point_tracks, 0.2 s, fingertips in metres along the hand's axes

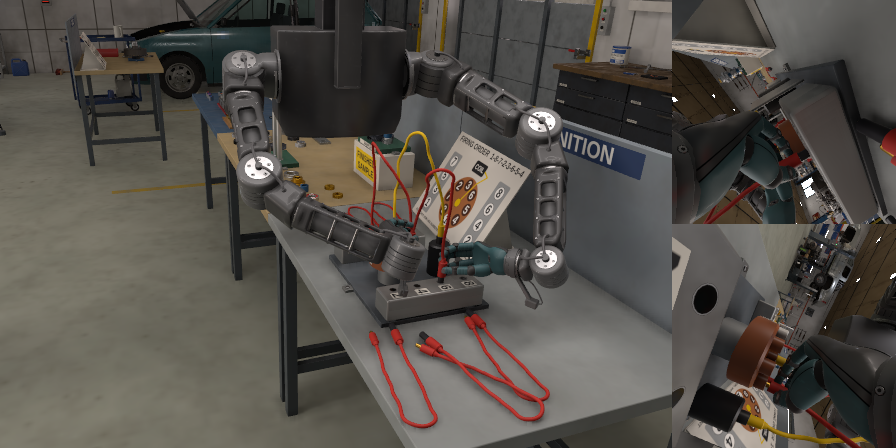R 175 31 1365, 63 -10 77, -76 -31 57, 9, tips 15 34 124, 24 57 126, 4 58 125, -13 52 123. L 251 98 1304, -99 14 -1, 6 33 -94, 12, tips 17 -35 124, 25 -62 126, 4 -62 125, -13 -57 123. Base. Camera 1500, 2 -92 -39
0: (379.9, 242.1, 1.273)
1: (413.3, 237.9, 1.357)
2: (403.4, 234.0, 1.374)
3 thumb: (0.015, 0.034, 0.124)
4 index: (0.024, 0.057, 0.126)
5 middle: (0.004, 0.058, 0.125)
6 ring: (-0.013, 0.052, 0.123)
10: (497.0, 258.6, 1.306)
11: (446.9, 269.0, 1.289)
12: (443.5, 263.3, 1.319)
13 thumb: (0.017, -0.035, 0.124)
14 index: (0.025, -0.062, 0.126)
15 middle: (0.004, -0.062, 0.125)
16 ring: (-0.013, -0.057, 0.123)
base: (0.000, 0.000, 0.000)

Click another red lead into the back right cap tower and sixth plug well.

0: (379.0, 246.4, 1.275)
1: (410.9, 241.8, 1.362)
2: (403.9, 239.1, 1.373)
3 thumb: (0.020, 0.070, 0.107)
4 index: (0.019, 0.033, 0.115)
5 middle: (0.005, 0.047, 0.120)
6 ring: (-0.012, 0.046, 0.120)
10: (496.0, 264.1, 1.312)
11: (445.5, 273.6, 1.301)
12: (443.3, 270.0, 1.320)
13 thumb: (0.020, -0.070, 0.106)
14 index: (0.020, -0.038, 0.116)
15 middle: (0.005, -0.050, 0.121)
16 ring: (-0.013, -0.054, 0.122)
